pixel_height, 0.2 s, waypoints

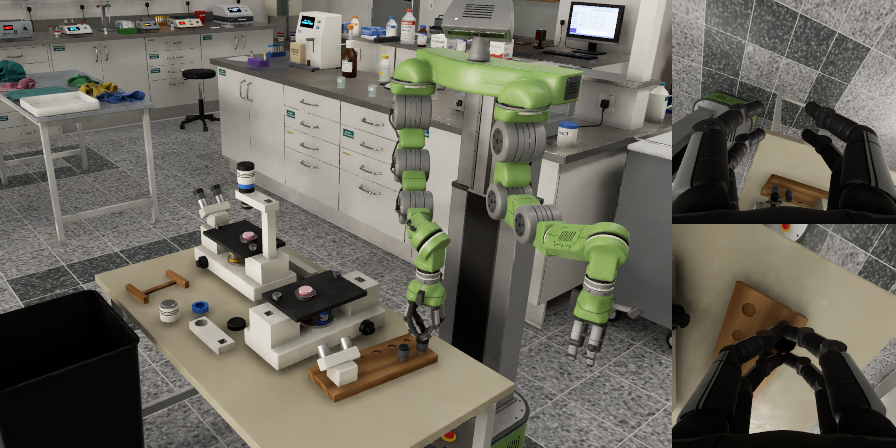R 236 890 1403, 0 100 -1, 89 0 -46, 0, tips 18 -7 147, 18 5 147, -18 5 147, -18 -7 147. L 551 789 1178, -1 100 0, -53 0 -85, 45, tips 19 31 146, 18 -30 147, -18 -31 146, -18 30 147. Base. Camera 976, 1 39 92, 100 -2 0

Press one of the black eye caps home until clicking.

R421338060500500500501t500519490i500474484m500475485r500524486 L584350186500500500499t500500500i500500500m500500500r500500500 B500500500
